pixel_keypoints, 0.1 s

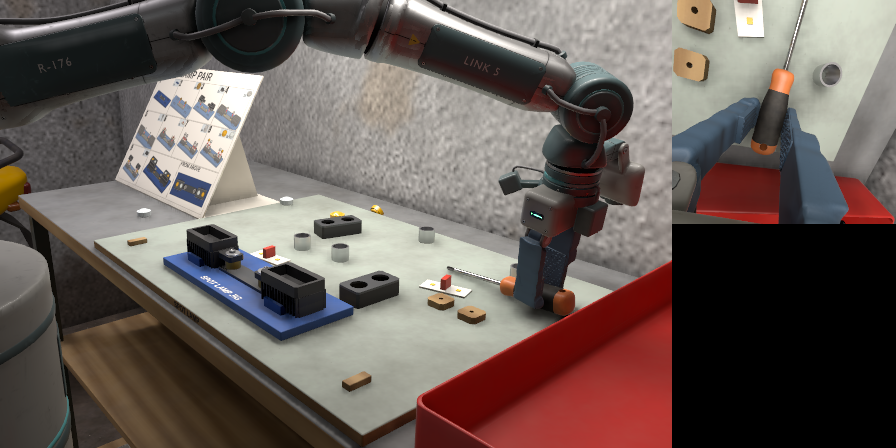R 274 82 820, -2 88 47, 77 -29 57, 31. Base. Camera 362, 0 -95 -30

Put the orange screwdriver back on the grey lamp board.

R727469500698602502719583499 B500500500
